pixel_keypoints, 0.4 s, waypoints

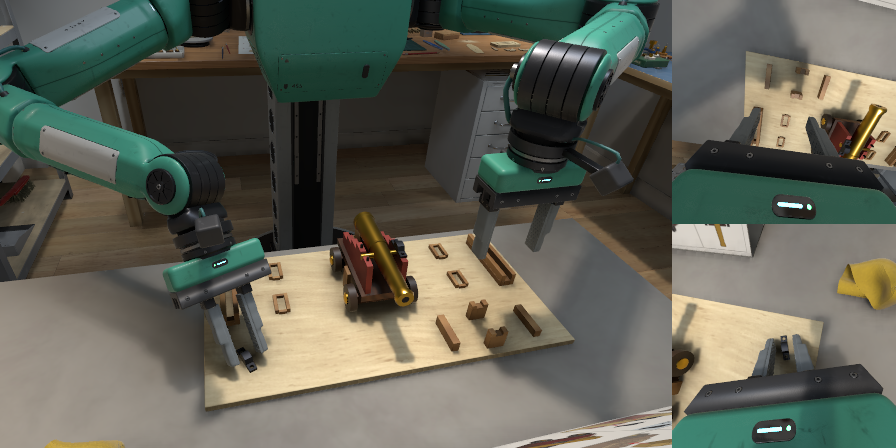R -109 149 536, 33 94 3, -81 30 -50, 26. L 220 25 576, -4 82 57, -97 11 -22, 68. Base. Camera 462, 5 -82 -57

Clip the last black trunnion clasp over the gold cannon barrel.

R376543501417678488401690513 L697402500 B500500500
